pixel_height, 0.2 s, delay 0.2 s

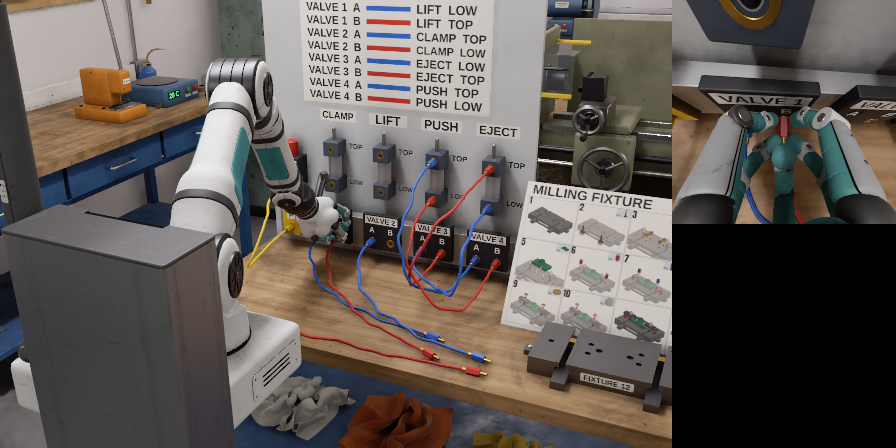R -23 731 1729, 40 70 59, 31 51 -81, 23, tips 0 -25 147, 23 -8 147, 3 13 146, 12 -17 93, -13 1 145. Base. Camera 799, -1 38 93, 100 3 0

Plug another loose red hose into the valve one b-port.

R335236064501500500484t500500500i500500500m494487493r500500501l513501494 B500500500
